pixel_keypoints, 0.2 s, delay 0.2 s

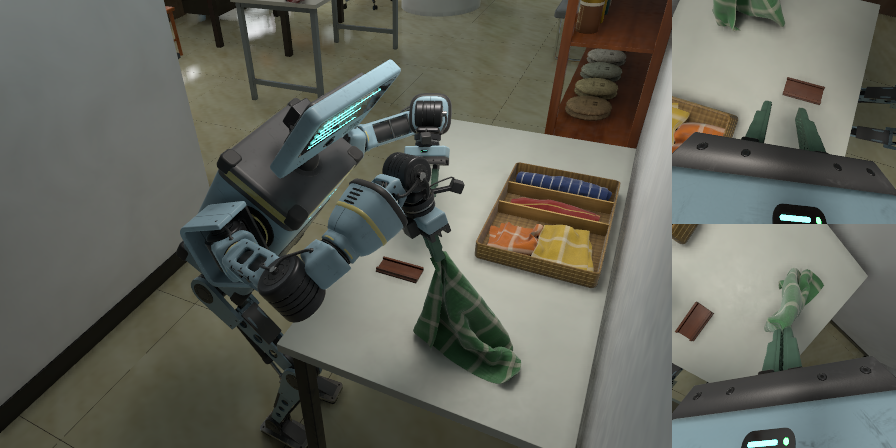R 212 63 1152, 37 78 50, 39 36 -85, 2. L 236 -84 1456, -5 100 2, -90 -5 43, 35. Base. Camera 1825, -7 -80 -60

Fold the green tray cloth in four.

R564465466583530467589532472 L589384500577451500597452500 B500500500
